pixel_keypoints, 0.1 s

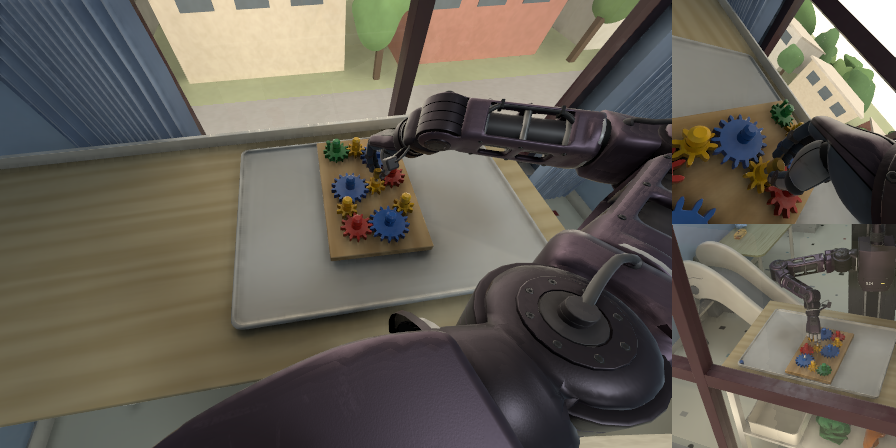R 91 -118 546, 1 51 86, -52 -73 44, 14, tips 12 23 105, 20 49 106, 5 50 105, -8 35 50, -18 35 45. Base. Camera 495, 0 -52 -86

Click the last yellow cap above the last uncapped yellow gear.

R549353518542426521537418509t501507499i499496498m500496498r500499500l500500500 B500500500
